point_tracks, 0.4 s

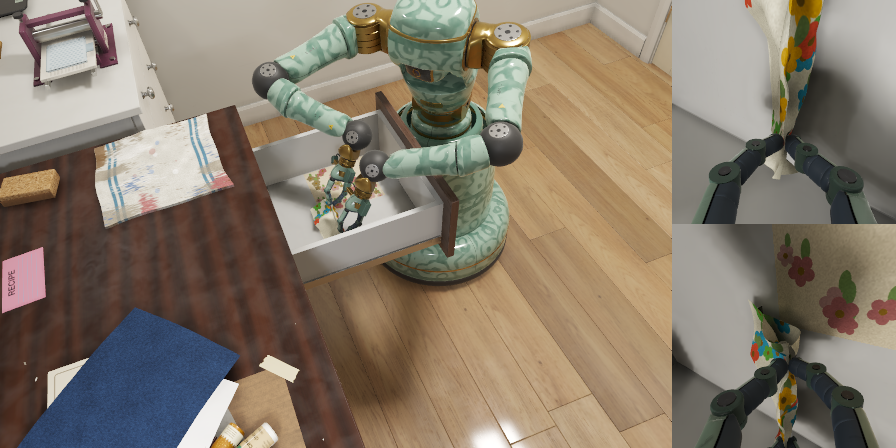R -10 -54 1283, -33 83 44, 85 7 52, 0, tips 0 -3 98, 0 7 98. L 21 16 1216, -36 80 49, 86 7 51, 0, tips 0 5 98, 0 -5 98. Camera 1528, -10 -65 -76
0: (348.2, 155.0, 1.230)
1: (327.2, 199.9, 1.278)
2: (334.5, 200.6, 1.288)
3: (0.000, -0.003, 0.098)
4: (0.000, 0.007, 0.098)
10: (364.7, 185.9, 1.157)
11: (347.9, 230.6, 1.221)
12: (340.4, 230.1, 1.211)
13: (0.000, 0.005, 0.098)
14: (0.000, -0.005, 0.098)

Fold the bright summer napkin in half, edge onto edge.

0: (356.1, 156.2, 1.241)
1: (340.9, 201.3, 1.297)
2: (348.4, 201.2, 1.306)
3: (0.000, 0.006, 0.094)
4: (0.000, -0.006, 0.093)
10: (372.9, 186.9, 1.167)
11: (362.5, 230.8, 1.238)
12: (354.7, 231.2, 1.230)
13: (0.000, -0.004, 0.094)
14: (0.000, 0.008, 0.093)
